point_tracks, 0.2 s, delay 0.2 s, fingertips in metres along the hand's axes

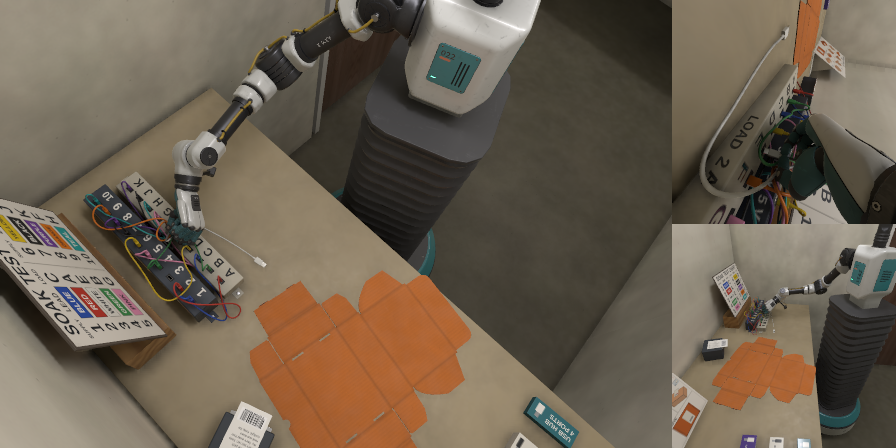R -412 42 1205, -67 70 23, 68 71 -19, 0, tips 17 38 107, 19 52 108, 7 45 63, -10 43 56, -22 42 51. Base. Camera 2041, 11 -40 -91
0: (201.1, 205.9, 1.177)
1: (169.8, 236.8, 1.207)
2: (174.6, 242.5, 1.203)
3 thumb: (0.017, 0.038, 0.107)
4 index: (0.019, 0.052, 0.108)
5 middle: (0.007, 0.045, 0.063)
6 ring: (-0.010, 0.043, 0.056)
7 little: (-0.022, 0.042, 0.051)
base: (0.000, 0.000, 0.000)

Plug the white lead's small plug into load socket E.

0: (201.3, 206.2, 1.178)
1: (169.5, 236.8, 1.206)
2: (174.4, 242.6, 1.203)
3 thumb: (0.018, 0.043, 0.105)
4 index: (0.020, 0.048, 0.106)
5 middle: (0.007, 0.044, 0.066)
6 ring: (-0.010, 0.042, 0.058)
7 little: (-0.021, 0.041, 0.053)
